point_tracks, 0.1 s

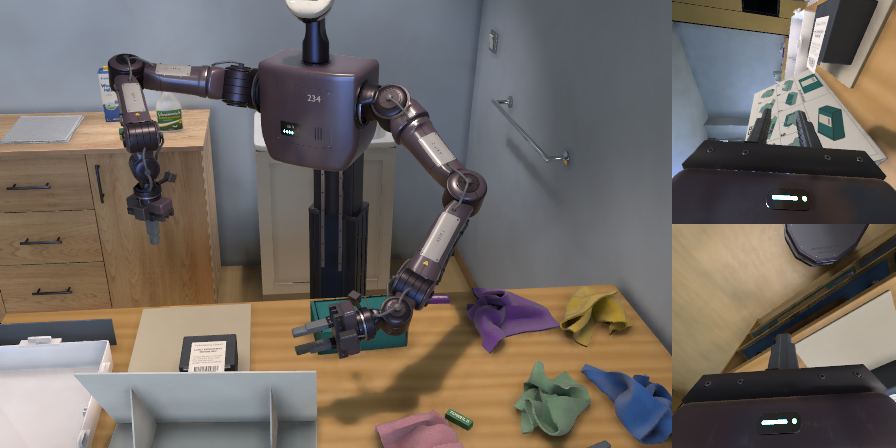R -475 40 1820, 0 88 48, 92 19 -35, 0. L -74 240 1426, -96 22 -18, 11 86 50, 36. Base. Camera 1067, 1 -88 -48
0: (147.8, 197.1, 1.763)
1: (150.5, 237.4, 1.824)
2: (156.8, 238.9, 1.817)
10: (354.5, 325.5, 1.447)
11: (300.5, 350.4, 1.440)
12: (296.9, 329.2, 1.412)
base: (0.000, 0.000, 0.000)

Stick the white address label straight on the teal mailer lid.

0: (148.1, 197.0, 1.763)
1: (150.7, 237.3, 1.824)
2: (157.1, 238.8, 1.817)
10: (354.7, 325.3, 1.447)
11: (300.7, 350.1, 1.440)
12: (297.1, 329.0, 1.412)
base: (0.000, 0.000, -0.084)
